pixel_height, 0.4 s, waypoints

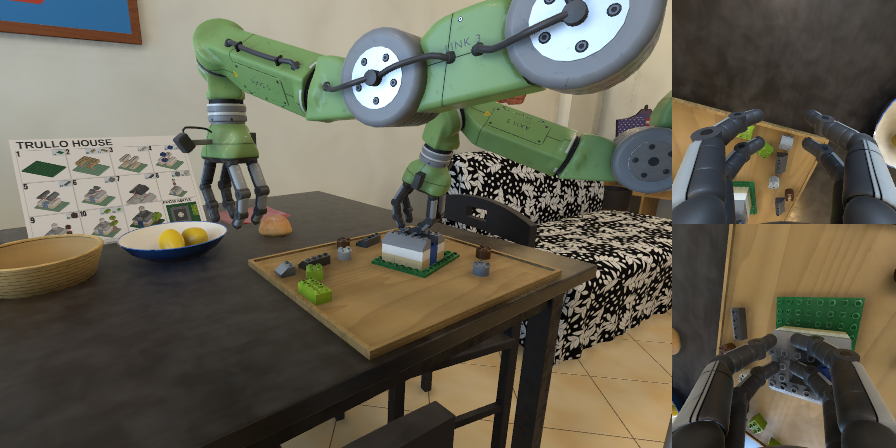R 164 216 813, -19 93 32, 75 35 -56, 14, tips 18 -15 147, 18 15 146, -18 13 147, -18 -13 147. L -171 151 628, 0 100 0, -76 0 65, 45, tips 19 30 147, 18 -30 147, -18 -31 147, -18 30 147. Base. Camera 303, 0 26 97, 100 1 0

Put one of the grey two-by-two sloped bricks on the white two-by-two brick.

R410223084500500500499t500501500i500500500m500499499r500501499 L234214152500500500499t500500500i500500500m500500500r500500500
